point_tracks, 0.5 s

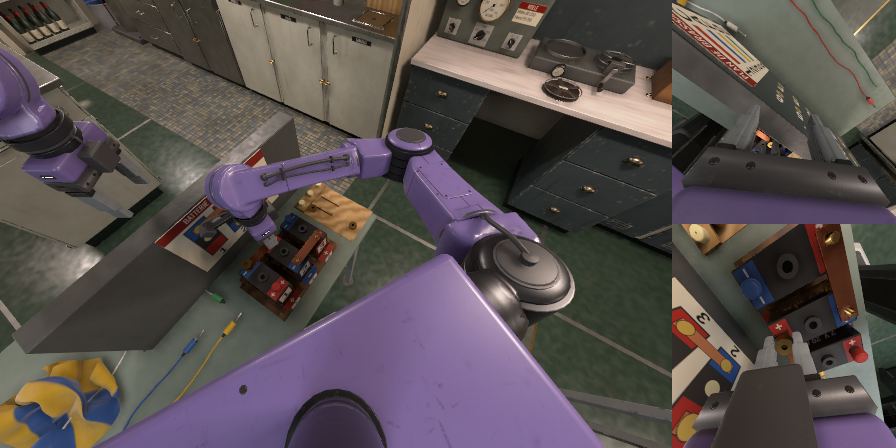R -173 37 570, 0 47 88, 63 68 -37, 26. L -384 -55 417, 0 47 88, 2 -88 47, 66. Base. Head -27 62. Camera 665, 0 -47 -88
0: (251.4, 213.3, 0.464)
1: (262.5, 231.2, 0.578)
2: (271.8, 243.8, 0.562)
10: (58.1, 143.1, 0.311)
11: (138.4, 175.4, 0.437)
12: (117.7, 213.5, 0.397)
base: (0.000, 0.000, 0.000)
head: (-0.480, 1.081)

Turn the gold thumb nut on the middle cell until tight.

0: (251.3, 213.1, 0.464)
1: (270.9, 232.5, 0.577)
2: (263.2, 242.5, 0.563)
10: (58.2, 143.1, 0.311)
11: (138.5, 175.4, 0.437)
12: (117.7, 213.5, 0.397)
